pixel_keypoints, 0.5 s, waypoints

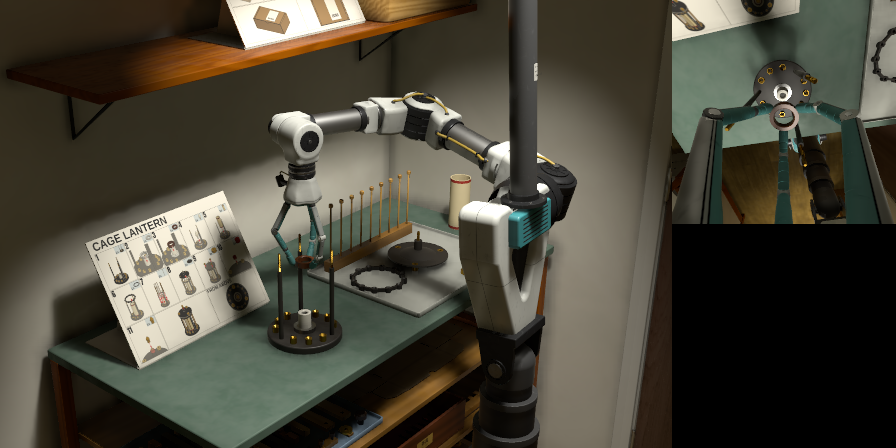R -71 82 2172, 1 92 39, 98 -8 16, 40, tips 0 -25 199, 22 14 199, -25 13 199. Base. Camera 1108, 0 -92 -38

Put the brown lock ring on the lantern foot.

R466540517458612517477609516t500507498i490493497m511494497 B500500500
